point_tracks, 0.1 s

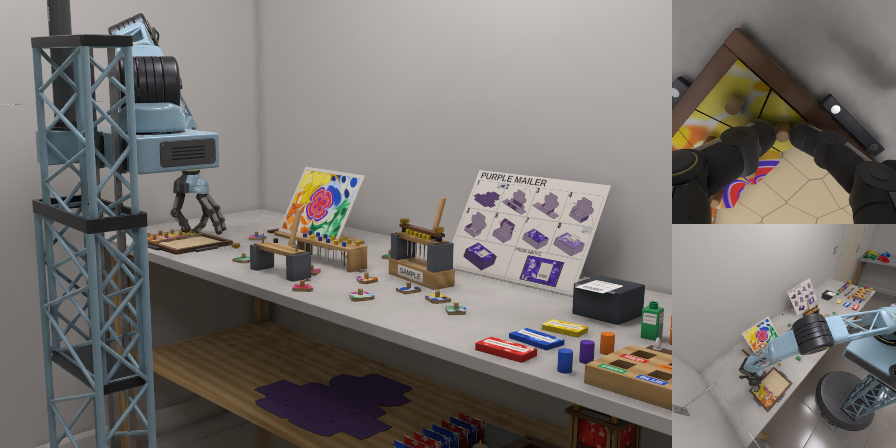R -474 8 2823, 0 98 19, 99 2 -12, 10, tips 0 -19 176, 30 95 176, 0 14 178, -30 96 176. Camera 583, 0 -98 -19
0: (190.5, 189.3, 2.800)
1: (187.1, 225.2, 2.825)
2: (195.9, 225.4, 2.821)
3: (0.000, -0.019, 0.176)
4: (0.030, 0.095, 0.176)
5: (0.000, 0.014, 0.178)
6: (-0.030, 0.096, 0.176)

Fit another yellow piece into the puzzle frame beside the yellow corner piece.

0: (190.4, 186.2, 2.798)
1: (186.2, 222.1, 2.823)
2: (196.8, 222.4, 2.819)
3: (0.000, -0.023, 0.176)
4: (0.030, 0.099, 0.174)
5: (0.000, 0.019, 0.178)
6: (-0.030, 0.100, 0.174)
